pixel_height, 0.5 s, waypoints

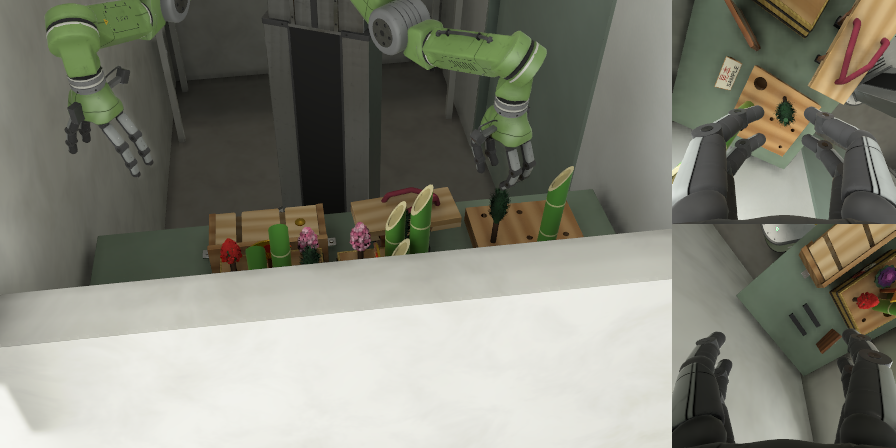R -443 883 1094, 0 100 0, 88 0 -48, 126, tips 18 -74 147, 18 74 147, -18 74 147, -18 -74 147. L 288 977 1125, -1 100 0, -59 -1 81, 44, tips 18 30 147, 18 -30 146, -18 -30 147, -18 30 147. Base. Camera 1188, -2 70 71, 100 3 0

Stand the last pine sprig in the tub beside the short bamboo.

R109152304 L503180172500496499499t500501500i500500500m500500500r500500500 B500500500
